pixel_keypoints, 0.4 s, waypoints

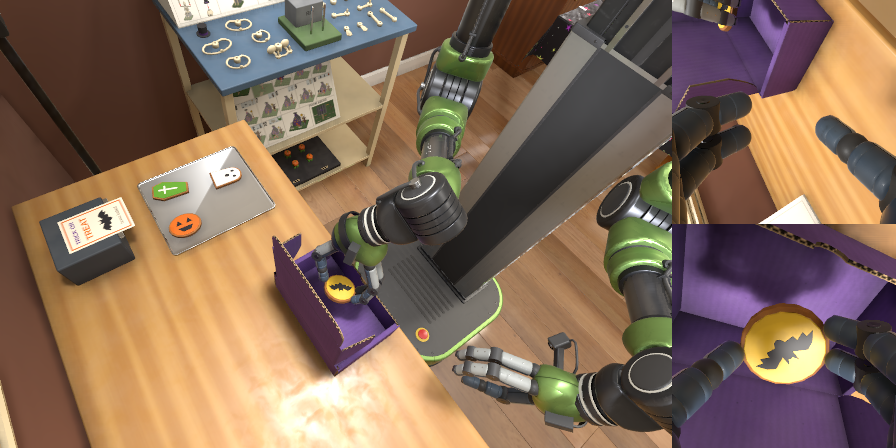R 10 106 641, -24 71 67, 88 44 -15, 50, tips 0 -34 145, 12 33 146, -12 33 146. L 201 224 546, -83 -2 56, 39 69 61, 40, tips 0 29 146, 12 -28 147, -12 -28 147. Base. Camera 1486, 11 -50 -86

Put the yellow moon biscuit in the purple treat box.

R511563542486600557512622561t500508498i500493499m500492499 L724753500634734502628705497t500499500i500500500m500500500 B500500500
